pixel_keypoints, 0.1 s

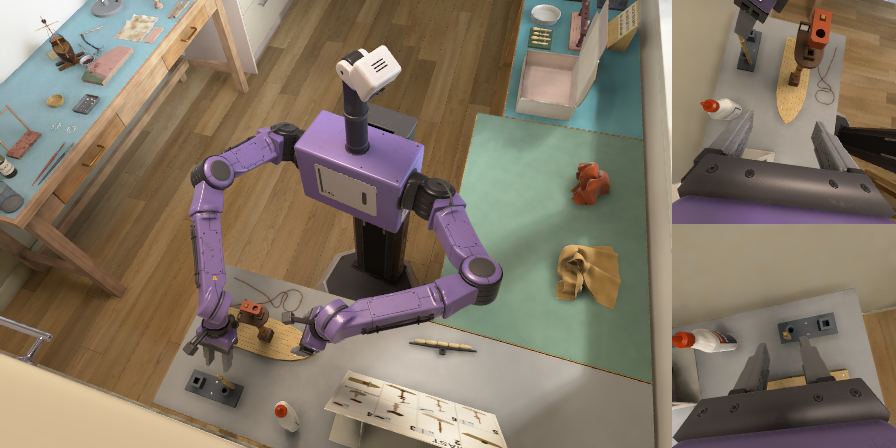R -316 373 1174, -9 85 53, -94 -25 24, 43. L -83 281 1108, -41 35 84, 30 -82 49, 82. Base. Camera 1380, -7 -53 -85

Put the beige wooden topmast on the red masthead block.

R381669509390719511375709509 L485652500 B500500500
